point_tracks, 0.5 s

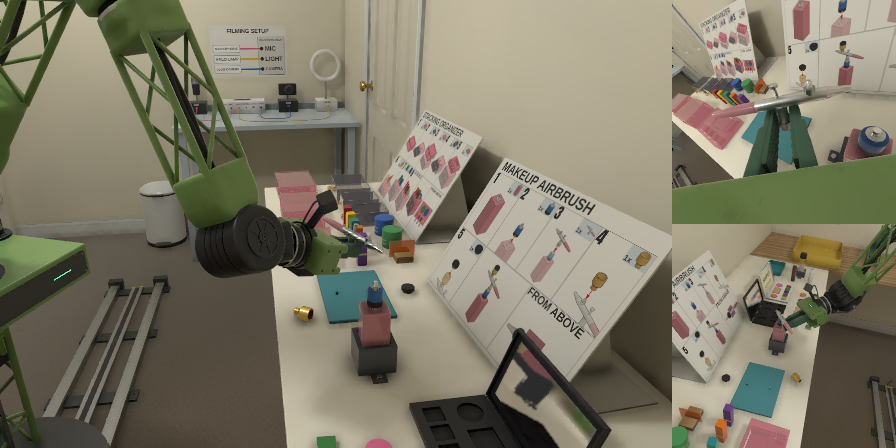R 30 39 841, 64 6 76, 69 38 -61, 15. Base. Camera 515, 0 -93 -37
0: (303.6, 244.3, 0.749)
1: (345.8, 242.2, 0.852)
2: (360.7, 250.7, 0.830)
base: (0.000, 0.000, 0.000)

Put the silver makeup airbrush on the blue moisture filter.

0: (279.5, 246.5, 0.788)
1: (348.6, 244.3, 0.838)
2: (352.6, 249.8, 0.821)
